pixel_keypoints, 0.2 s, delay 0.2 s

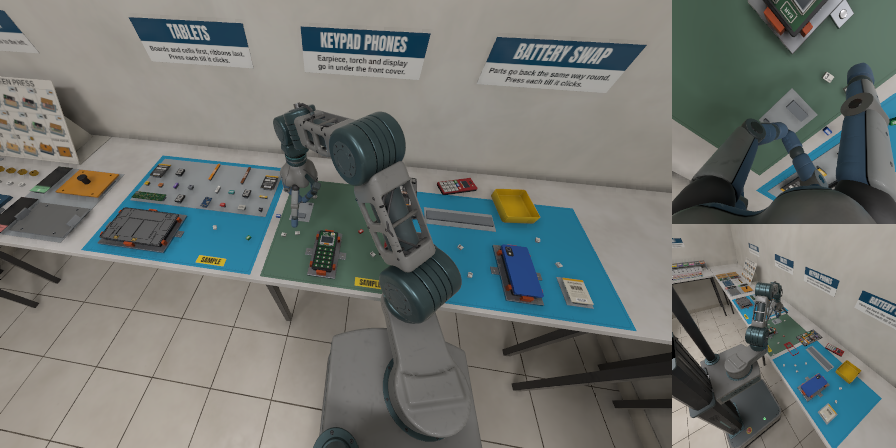R -111 -86 835, -1 58 81, -99 -12 8, 0, tips 0 -6 157, 108 0 151, 0 9 158, -107 0 152. Base. Camera 693, 0 -59 -81

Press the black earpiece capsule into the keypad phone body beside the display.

R478444436484485443477484443t500521486i495500502m500470478r500500499 B500500500
